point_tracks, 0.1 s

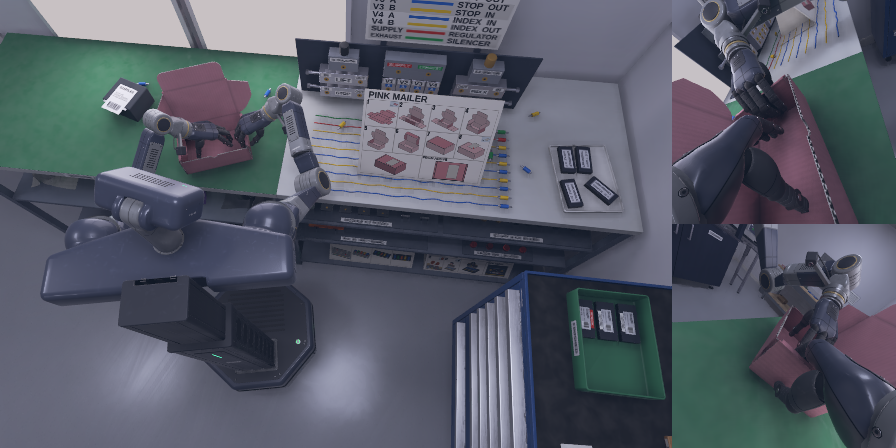R -305 -285 1481, -27 45 85, -91 17 -38, 9, tips 18 41 121, 22 65 125, 3 64 124, -12 63 121, -27 64 109. L -425 -262 1471, 2 38 92, -90 40 -15, 96, tips 16 12 123, 21 -104 125, 4 -106 126, -12 -107 122, -27 -101 104. Base. Camera 2140, -1 -38 -92
0: (251.9, 119.5, 1.379)
1: (252.6, 141.7, 1.487)
2: (244.5, 142.5, 1.476)
3: (0.018, 0.041, 0.121)
4: (0.022, 0.065, 0.125)
5: (0.003, 0.064, 0.124)
6: (-0.012, 0.063, 0.121)
7: (-0.027, 0.064, 0.109)
10: (203.1, 127.8, 1.360)
11: (198.0, 154.4, 1.463)
12: (229.3, 142.0, 1.480)
13: (0.016, 0.012, 0.123)
14: (0.021, -0.104, 0.125)
15: (0.004, -0.106, 0.126)
16: (-0.012, -0.107, 0.122)
17: (-0.027, -0.101, 0.104)
base: (0.000, 0.000, 0.000)

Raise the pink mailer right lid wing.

0: (252.6, 114.3, 1.343)
1: (251.3, 136.7, 1.450)
2: (242.3, 136.5, 1.438)
3: (0.017, 0.041, 0.121)
4: (0.022, 0.067, 0.125)
5: (0.003, 0.066, 0.124)
6: (-0.012, 0.065, 0.121)
7: (-0.027, 0.066, 0.109)
10: (205.1, 133.0, 1.385)
11: (200.0, 158.7, 1.488)
12: (230.6, 146.5, 1.505)
13: (0.015, 0.012, 0.124)
14: (0.021, -0.105, 0.125)
16: (-0.013, -0.107, 0.122)
17: (-0.028, -0.104, 0.102)
